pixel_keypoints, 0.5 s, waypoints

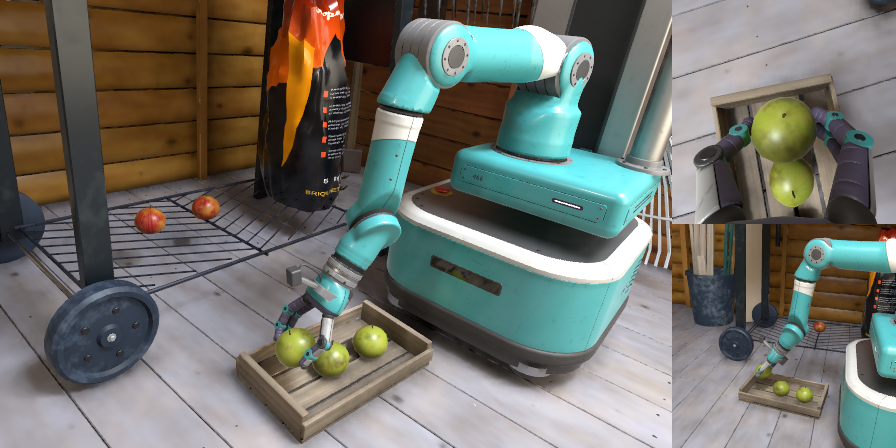R -65 192 747, -54 84 3, -55 -38 75, 55, tips 0 -35 122, 10 33 123, -10 35 123. Camera 557, 11 -92 -39

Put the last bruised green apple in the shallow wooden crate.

R495620521464730530446697514t500512499i500490498m500489499
